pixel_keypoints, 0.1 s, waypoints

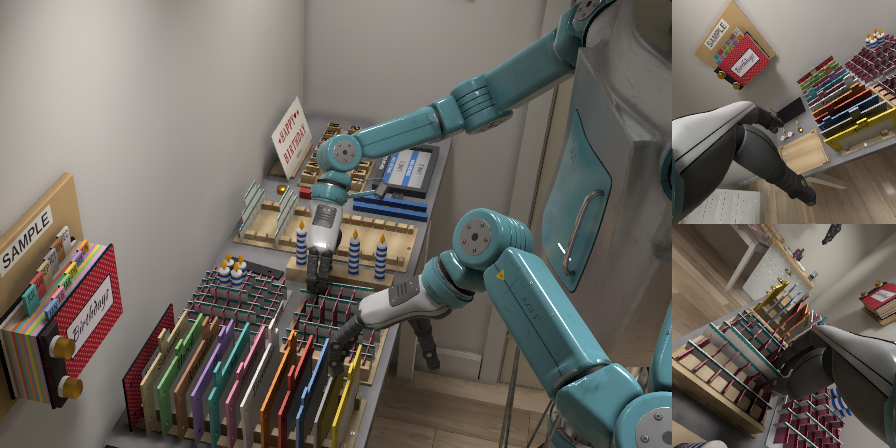R -28 99 1492, -12 87 48, -23 44 -87, 12, tips 15 33 124, 23 61 126, 7 60 125. L 62 169 1067, -3 82 57, 100 2 2, 96, tips 15 12 123, 21 -106 124, 4 -106 125. Base. Camera 1016, 3 -82 -57

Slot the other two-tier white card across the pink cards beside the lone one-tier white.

R490494500486576502480592499t500500500i500500500m500500500 B500501500
